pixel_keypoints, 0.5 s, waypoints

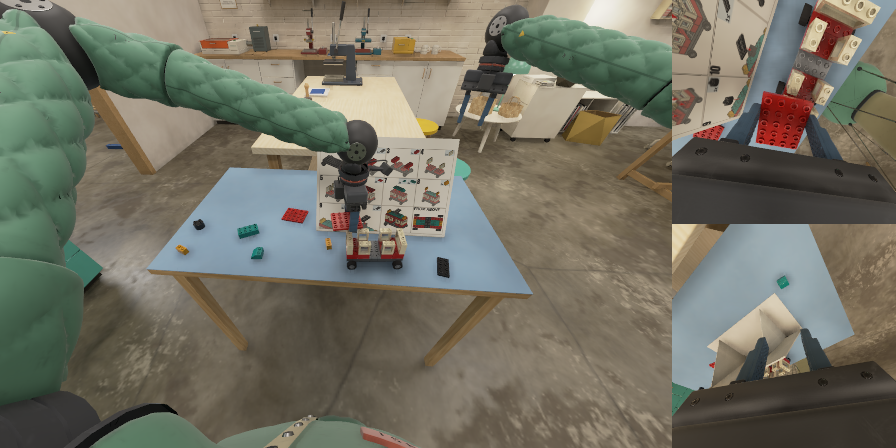R 403 -312 672, -10 83 55, 88 32 -34, 46. L 40 -16 605, -1 72 69, 12 69 -72, 63. Base. Head 6 43. Camera 539, 0 -72 -69

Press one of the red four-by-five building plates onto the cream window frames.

R647301606622362587643367599 L557442476552513484547485474 B500500500
